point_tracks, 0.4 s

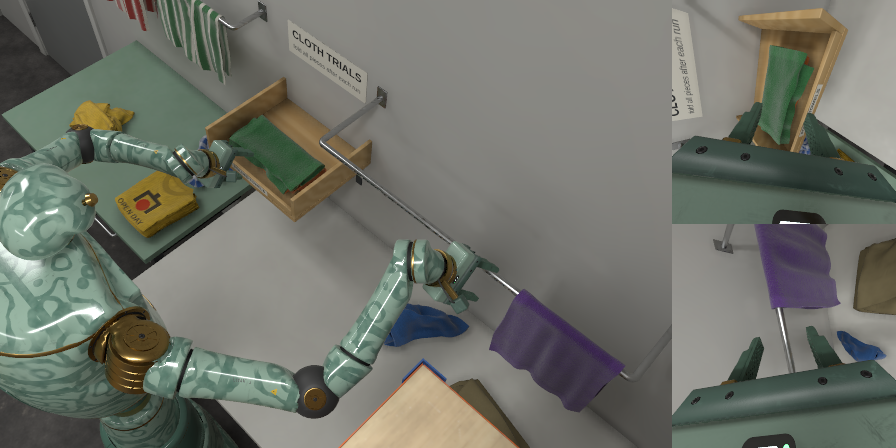R 287 114 1330, 73 23 65, -51 82 28, 61. L -239 -152 1722, 53 -6 84, -47 81 36, 59. Base. Camera 1776, 1 -58 -81
0: (442.7, 269.6, 1.253)
1: (492.4, 264.6, 1.319)
2: (469.1, 297.0, 1.342)
10: (209.1, 163.1, 1.620)
11: (235.0, 176.5, 1.736)
12: (248.1, 150.5, 1.708)
base: (0.000, 0.000, 0.000)

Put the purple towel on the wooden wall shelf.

0: (442.0, 268.9, 1.253)
1: (491.7, 263.8, 1.319)
2: (468.5, 296.3, 1.342)
10: (208.7, 162.8, 1.621)
11: (234.6, 176.2, 1.737)
12: (247.7, 150.2, 1.708)
base: (0.010, -0.046, 0.001)
